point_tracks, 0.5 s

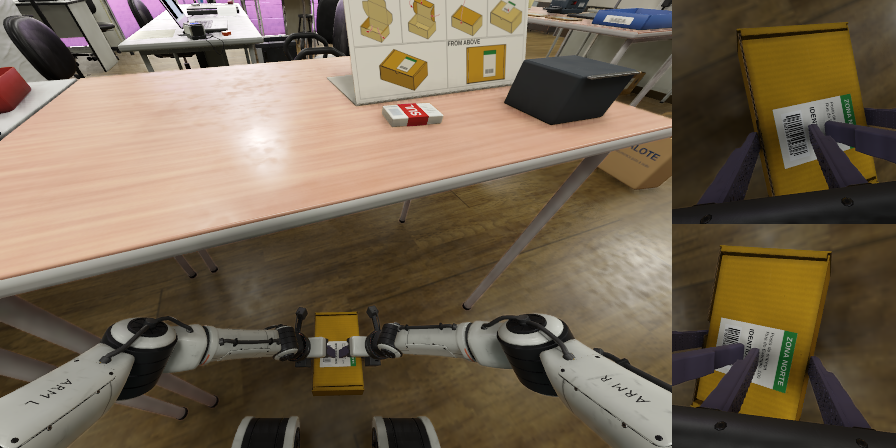R 54 419 782, -31 54 78, 95 16 27, 65. L -46 420 781, 30 53 79, 95 -19 -24, 65. Base. Head 0 46. Camera 981, 0 -69 -72
0: (367.2, 347.4, 0.688)
1: (339.3, 352.5, 0.770)
2: (363.7, 352.9, 0.793)
10: (305.8, 348.7, 0.686)
11: (333.1, 352.3, 0.771)
12: (308.4, 353.8, 0.792)
base: (0.000, 0.000, 0.000)
head: (0.000, 0.803)

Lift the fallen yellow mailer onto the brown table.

0: (362.2, 346.0, 0.682)
1: (333.6, 351.0, 0.761)
2: (357.3, 351.6, 0.786)
10: (310.6, 347.2, 0.680)
11: (338.7, 350.8, 0.762)
12: (314.8, 352.3, 0.785)
head: (-0.001, 0.803)
